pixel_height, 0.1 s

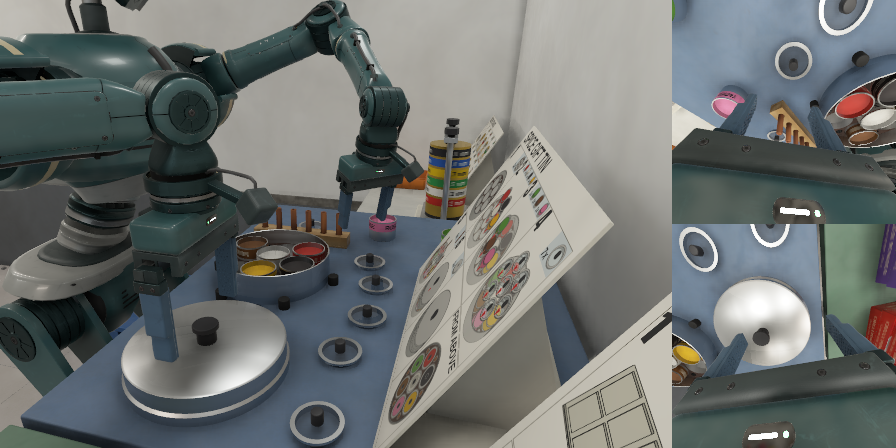R -141 254 397, 0 100 0, -26 0 -97, 110. L 50 282 764, -12 97 21, -87 0 -49, 72. Base. Camera 365, 0 36 93, 100 0 0

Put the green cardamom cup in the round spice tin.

R199312111 L390214084493503496500 B500500500
